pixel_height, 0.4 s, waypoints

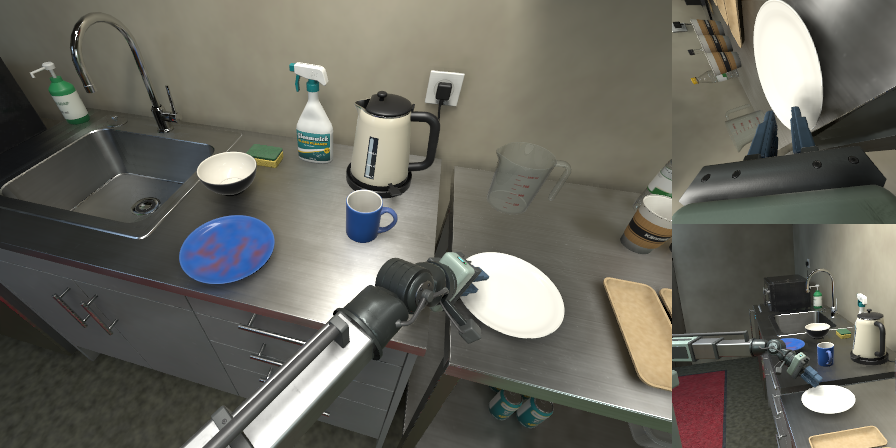R 263 510 379, 75 51 42, -45 86 -26, 22. Camera 556, 0 69 72, 100 0 0

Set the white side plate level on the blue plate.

R466304043500500500500
